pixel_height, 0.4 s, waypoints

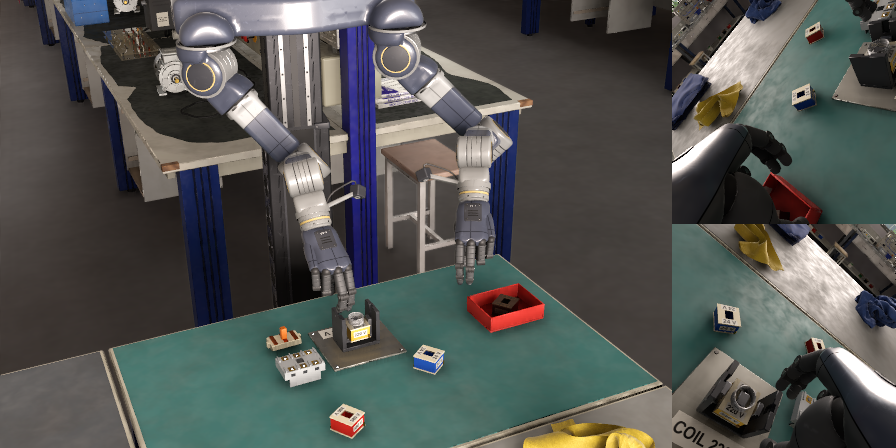R -28 869 1458, 0 100 0, 38 0 -92, 49, tips 15 14 124, 24 79 125, 6 79 125, -10 40 65, -21 39 59. L 227 875 1560, 1 100 0, 13 0 99, 54, tips 15 -12 124, 24 -81 125, 6 -81 125, -10 -40 66, -21 -39 60. Base. Camera 975, -2 44 90, 100 3 0

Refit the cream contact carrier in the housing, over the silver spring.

R281316067500499500500t500500500i500500500m500500500r500500501l500500500 L463269101500500500501t500500500i500500500m500500500r500500500l501500500 B500500500
